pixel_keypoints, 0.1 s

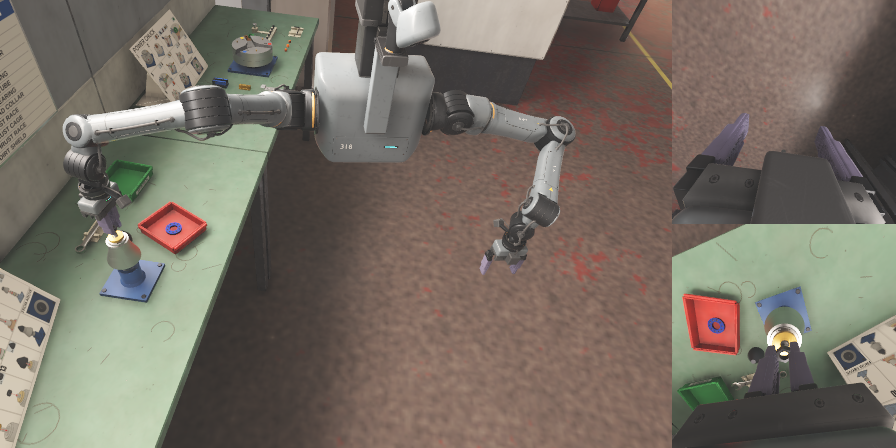R -594 7 1182, -8 69 72, -26 69 -68, 18. L 536 148 1474, -8 69 72, -99 1 -12, 94. Base. Camera 2043, 8 -69 -72

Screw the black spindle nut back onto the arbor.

R263455503280500498275508508 L673530500 B500500500
